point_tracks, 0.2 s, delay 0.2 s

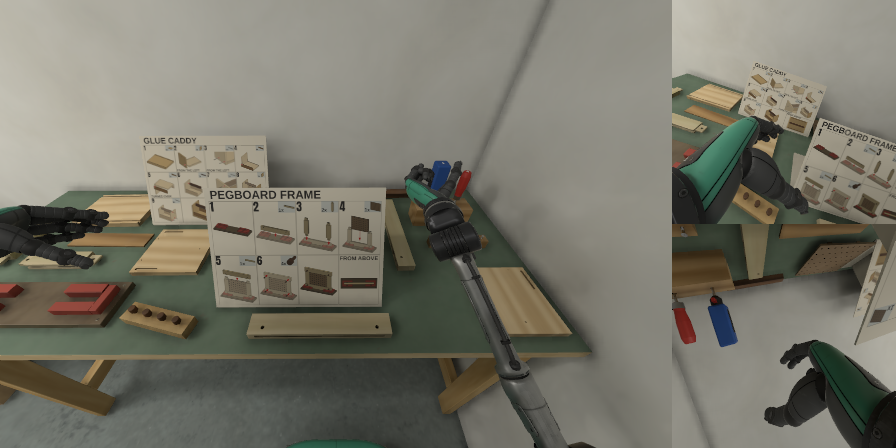R 237 -128 545, 48 -82 31, -62 -7 78, 70, tips 15 5 125, 24 89 126, 6 90 125, -10 40 66, -22 39 59. L -395 22 379, 70 22 68, 47 57 -67, 96, tips 15 12 123, 21 -106 124, 4 -106 125, -13 -107 122, -28 -104 102. Base. Head 0 39. Camera 559, 0 -75 -66
0: (417.8, 209.3, 0.508)
1: (457.0, 165.6, 0.510)
2: (419.6, 170.0, 0.580)
3: (0.015, 0.005, 0.125)
4: (0.024, 0.089, 0.126)
5: (0.006, 0.090, 0.125)
6: (-0.010, 0.040, 0.066)
7: (-0.022, 0.039, 0.059)
10: (-42.7, 219.3, 0.298)
11: (81.0, 261.0, 0.340)
12: (97.9, 216.7, 0.419)
13: (0.015, 0.012, 0.123)
14: (0.021, -0.106, 0.124)
15: (0.004, -0.106, 0.125)
16: (-0.013, -0.107, 0.122)
17: (-0.028, -0.104, 0.102)
base: (0.000, 0.000, 0.000)
head: (0.002, 0.680)

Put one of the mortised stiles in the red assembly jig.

0: (413.6, 209.5, 0.510)
1: (450.3, 177.4, 0.545)
2: (413.7, 182.9, 0.609)
3: (0.015, 0.004, 0.125)
4: (0.024, 0.088, 0.126)
5: (0.006, 0.089, 0.125)
7: (-0.021, 0.039, 0.059)
10: (-3.7, 233.6, 0.320)
11: (99.7, 279.5, 0.352)
12: (122.3, 231.4, 0.435)
head: (0.003, 0.680)
